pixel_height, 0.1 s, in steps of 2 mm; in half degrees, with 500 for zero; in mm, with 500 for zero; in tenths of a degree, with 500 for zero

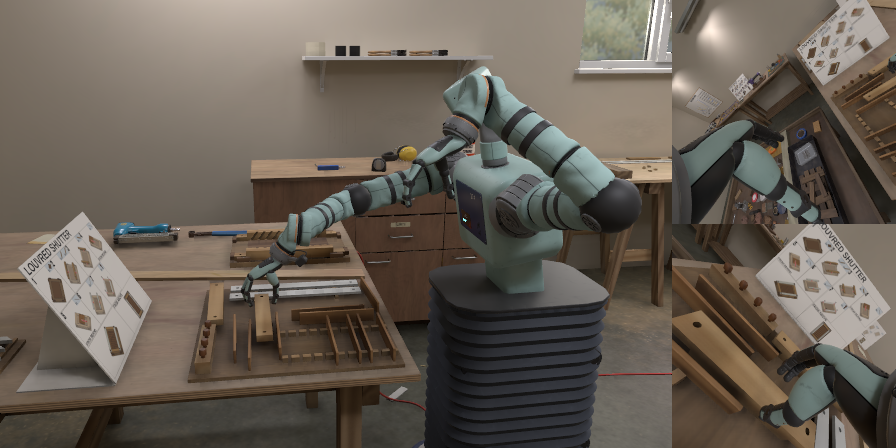R -186 577 1312, 0 100 1, -99 0 -13, 43, tips 13 11 105, 20 67 105, 5 67 106. L 169 241 1014, 0 100 1, 89 -1 46, 81, tips 13 10 103, 18 -89 104, 3 -90 105. Base. Camera 1441, 0 28 96, 100 0 0

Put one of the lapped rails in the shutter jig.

R261300432500500500501t500500500i500500500m500499500 L428196600500500500500 B500500500
